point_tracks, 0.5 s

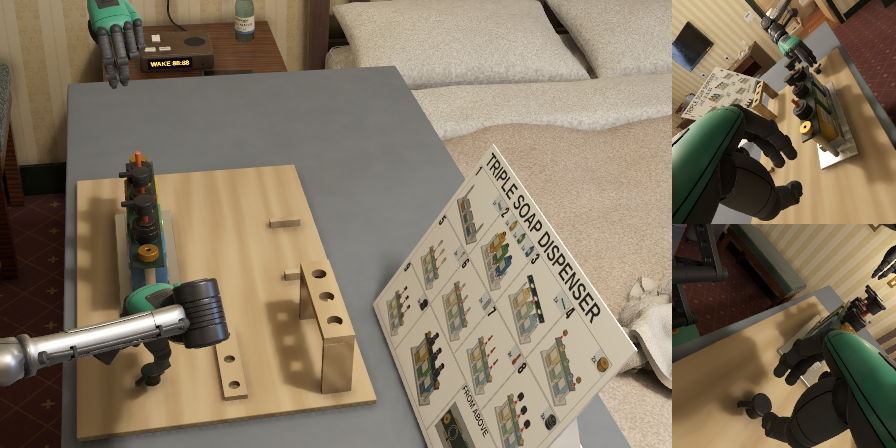R -238 162 1230, -12 67 73, -53 -67 52, 37, tips 15 21 124, 24 73 125, 6 73 126, -10 40 66, -22 39 60. L -355 -238 1557, 14 93 35, -37 -28 89, 20, tips 15 -29 124, 24 -64 126, 6 -64 126, -10 -40 66, -22 -39 60. Base. Camera 902, 4 -82 -56
0: (147.0, 291.9, 1.142)
1: (158.6, 366.5, 1.215)
2: (139.5, 333.8, 1.245)
3: (0.015, 0.021, 0.124)
4: (0.024, 0.073, 0.125)
5: (0.006, 0.073, 0.126)
6: (-0.010, 0.040, 0.066)
7: (-0.022, 0.039, 0.060)
10: (98.5, 0.8, 1.515)
11: (113.0, 73.8, 1.575)
12: (117.3, 77.3, 1.539)
13: (0.015, -0.029, 0.124)
14: (0.024, -0.064, 0.126)
15: (0.006, -0.064, 0.126)
16: (-0.010, -0.040, 0.066)
17: (-0.022, -0.039, 0.060)
base: (0.000, 0.000, 0.000)

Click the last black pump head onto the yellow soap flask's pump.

0: (156.5, 291.4, 1.146)
1: (161.3, 366.8, 1.217)
2: (136.7, 336.2, 1.241)
4: (0.024, 0.072, 0.125)
6: (-0.009, 0.040, 0.066)
7: (-0.021, 0.039, 0.060)
10: (98.4, 1.3, 1.516)
11: (112.8, 74.4, 1.575)
12: (117.1, 77.9, 1.539)
13: (0.014, -0.029, 0.125)
17: (-0.021, -0.039, 0.059)
